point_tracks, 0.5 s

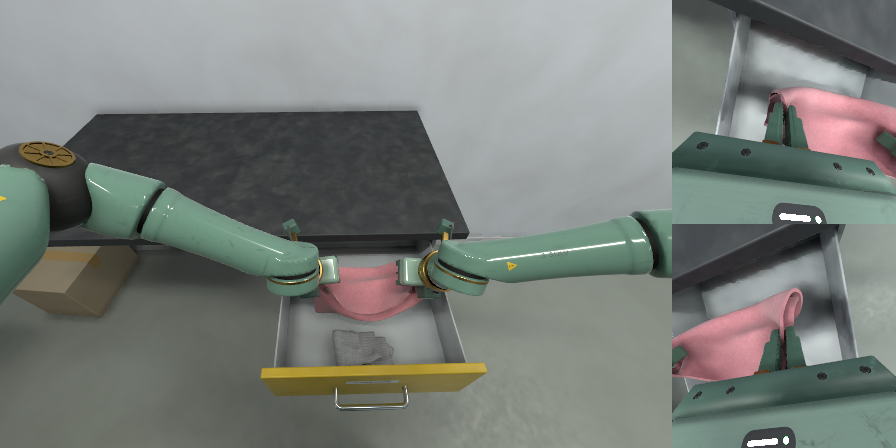R 159 118 621, -14 26 95, 99 9 12, 9. L -39 115 624, 12 24 96, 99 -13 -9, 6. Base. Head 0 49. Camera 1366, 0 -66 -75
0: (433.4, 271.4, 0.507)
1: (401.3, 276.5, 0.620)
2: (413.8, 277.3, 0.623)
10: (305.0, 270.9, 0.509)
11: (323.0, 274.7, 0.623)
12: (311.6, 276.0, 0.626)
base: (0.000, 0.000, 0.000)
head: (0.002, 0.852)

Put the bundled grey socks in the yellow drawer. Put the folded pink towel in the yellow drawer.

0: (419.8, 282.3, 0.587)
1: (394.3, 285.7, 0.700)
2: (404.1, 286.3, 0.703)
10: (307.8, 281.0, 0.591)
11: (322.8, 283.3, 0.705)
12: (313.6, 284.4, 0.707)
head: (0.003, 0.852)
